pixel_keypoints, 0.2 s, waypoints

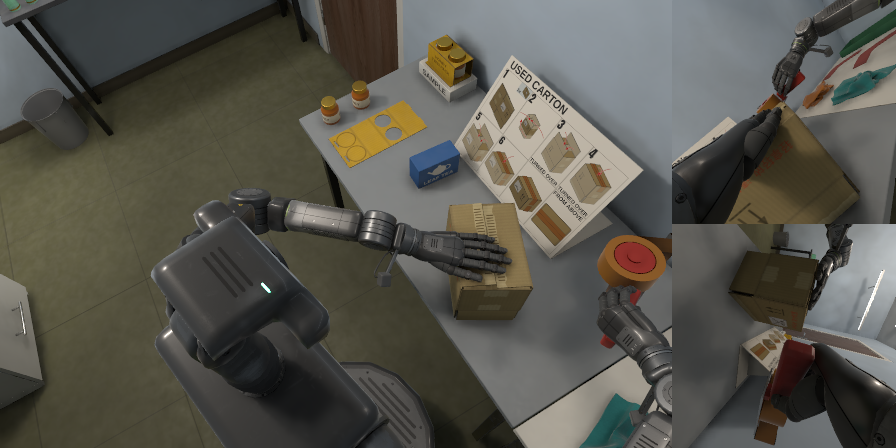R 557 157 900, 56 -40 72, -80 -47 37, 16, tips 16 30 124, 22 60 126, 4 62 126, -12 59 121, -28 56 109. L 277 108 1033, 57 49 66, -80 13 59, 29, tips 51 -105 74, 27 -144 96, 4 -153 102, -18 -145 97, -40 -123 85. Base. Camera 1123, -14 -49 -86

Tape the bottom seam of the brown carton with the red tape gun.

R787635431789589455779580445t502529489i498482493m500490495r500498499l500501500 L601537504613574504631572508t500501502i501502502m499503503r500500500l500500500 B500500500
